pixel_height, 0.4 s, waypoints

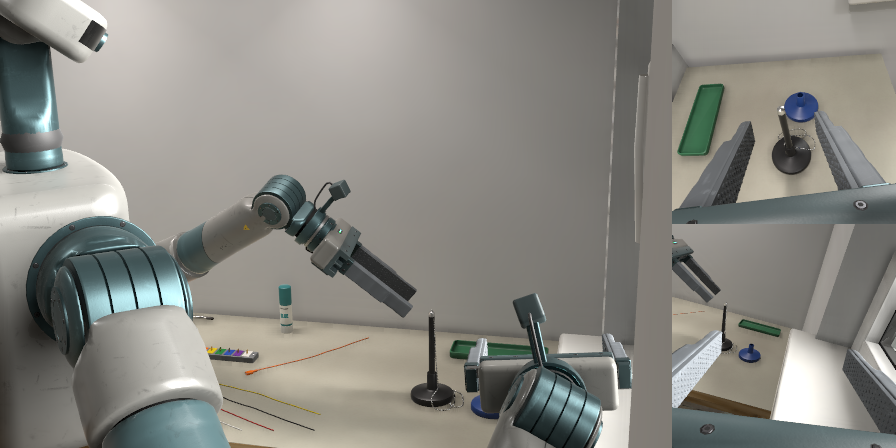R 222 423 958, 20 17 96, 98 -8 -18, 128. L 94 521 1397, 77 63 -12, -16 1 -99, 64. Camera 697, -1 27 96, 100 3 0

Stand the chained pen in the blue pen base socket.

R543348274500500500500 L428326126499500500475
